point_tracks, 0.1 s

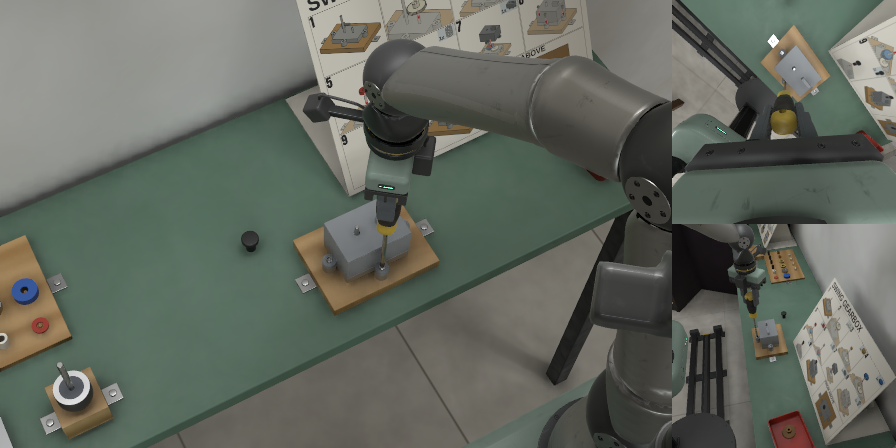R 62 -32 1315, -2 52 85, 17 -84 51, 31. Camera 1331, 1 -50 -86
0: (393.7, 136.6, 1.213)
1: (384.2, 214.4, 1.302)
2: (390.5, 178.4, 1.328)

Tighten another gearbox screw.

0: (394.0, 139.0, 1.216)
1: (384.5, 212.7, 1.308)
2: (390.4, 183.8, 1.329)
